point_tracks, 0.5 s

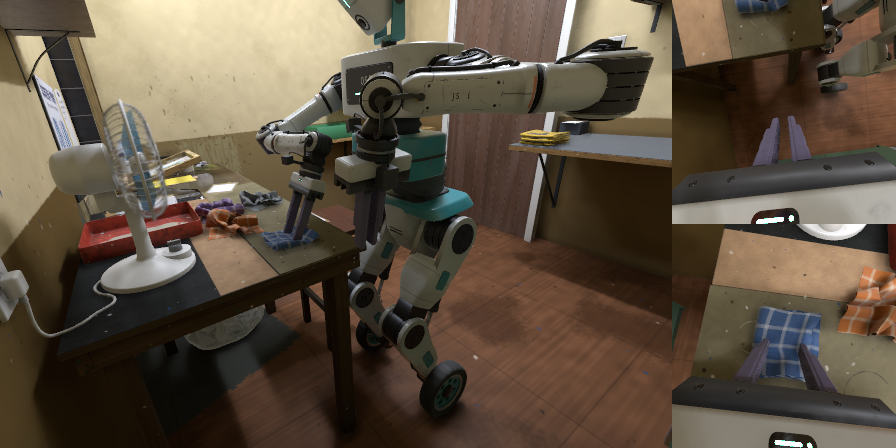R -124 25 915, -30 94 16, -52 -30 80, 55. L 57 28 612, -4 85 53, 84 -25 48, 16. Base. Camera 1134, -6 -92 -38
0: (303.6, 191.7, 0.896)
1: (297.5, 236.1, 0.885)
2: (286.7, 227.7, 0.945)
10: (371.3, 180.4, 0.548)
11: (372.2, 235.3, 0.620)
12: (357.1, 240.5, 0.603)
base: (0.000, 0.000, 0.000)

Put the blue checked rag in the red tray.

0: (302.9, 189.8, 0.912)
1: (303.3, 233.8, 0.911)
2: (292.4, 225.8, 0.972)
10: (371.0, 180.5, 0.549)
11: (372.0, 235.4, 0.621)
12: (357.0, 240.6, 0.603)
